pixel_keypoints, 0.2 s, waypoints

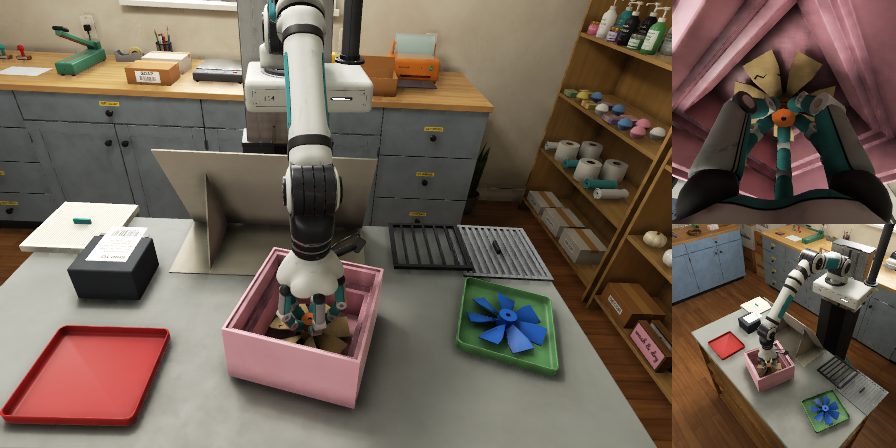R -45 161 713, -5 83 56, -29 53 -80, 25, tips 0 -21 147, 20 -7 147, 12 16 147, -12 16 147, -20 -6 147. Base. Camera 599, 5 -83 -56

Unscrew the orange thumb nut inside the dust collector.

R474558500475630491470648509t500511495i487504493m492489493r508489493l512504493 B500500500
